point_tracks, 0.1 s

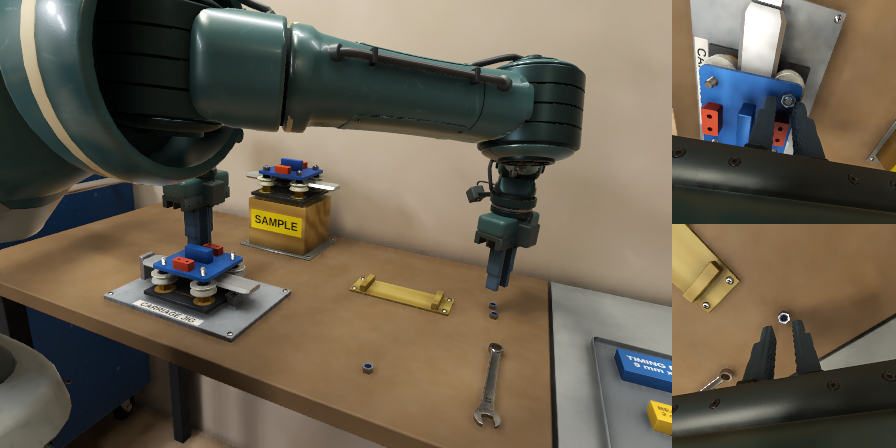R 276 97 743, -6 95 31, 78 -15 60, 19. L -237 32 755, -6 95 32, 41 -27 87, 18. Base. Camera 365, 6 -95 -32
0: (509.4, 212.8, 0.705)
1: (490.2, 282.6, 0.731)
2: (502.9, 277.2, 0.755)
10: (196.1, 173.7, 0.716)
11: (206.1, 238.3, 0.771)
12: (191.0, 244.9, 0.738)
base: (0.000, 0.000, 0.000)

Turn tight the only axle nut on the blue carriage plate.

0: (509.4, 212.6, 0.705)
1: (490.1, 282.5, 0.731)
2: (502.9, 277.1, 0.755)
10: (194.1, 171.4, 0.727)
11: (204.2, 235.4, 0.781)
12: (189.2, 241.8, 0.748)
